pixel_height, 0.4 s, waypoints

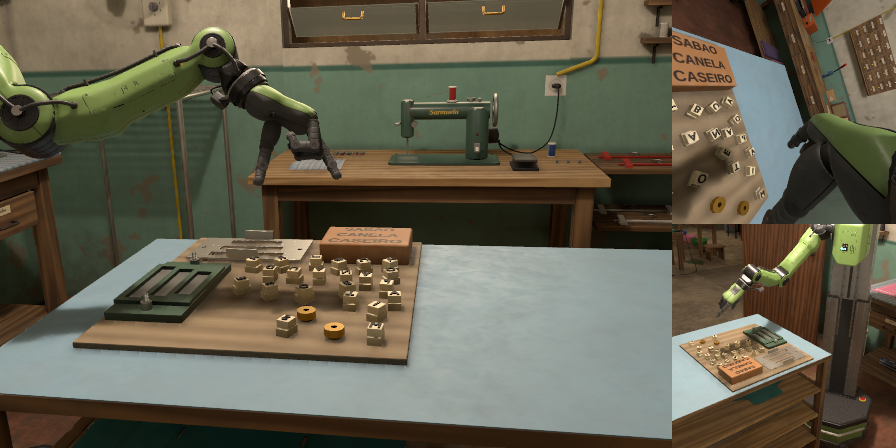R -63 193 954, 11 87 -49, 98 0 22, 72, tips 15 -12 123, 15 105 124, 7 44 75, -10 40 66. Base. Camera 407, -1 27 96, 100 3 0

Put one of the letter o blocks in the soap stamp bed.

R300233121500500500499t500500500i500500501m500500500r500500500
